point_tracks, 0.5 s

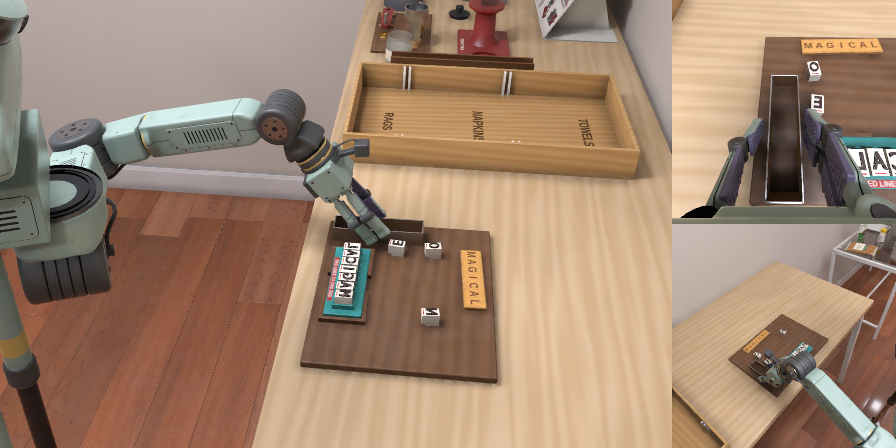R 66 -5 1422, 63 67 39, -11 57 -81, 52. Base. Camera 852, 0 -82 -57
0: (329.7, 171.1, 1.375)
1: (375.4, 208.5, 1.451)
2: (372.4, 232.3, 1.393)
base: (0.000, 0.000, 0.000)

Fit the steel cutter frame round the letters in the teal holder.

0: (329.4, 170.9, 1.375)
1: (374.4, 211.9, 1.442)
2: (372.3, 228.7, 1.401)
